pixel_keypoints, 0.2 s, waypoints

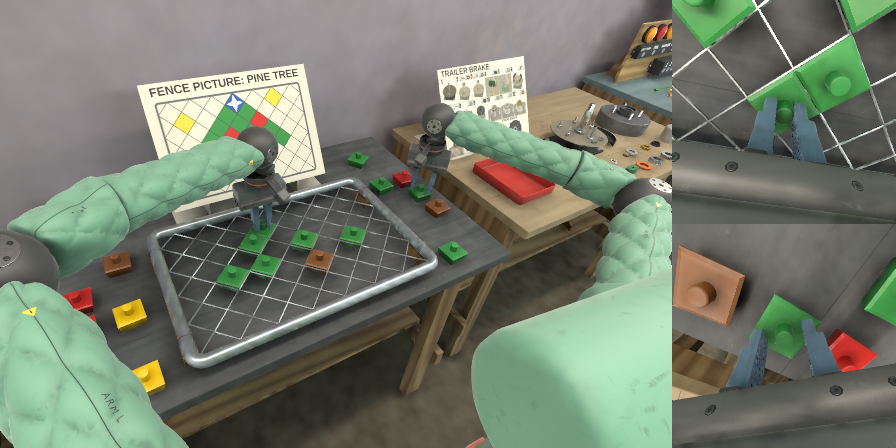R 248 -109 1184, -7 76 65, -95 -24 18, 36. L -178 -1 980, -7 76 65, -86 28 -42, 16. Base. Camera 710, 7 -76 -65

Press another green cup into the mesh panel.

R593389499587444503580441497 L423435497415502493437492501 B500500500
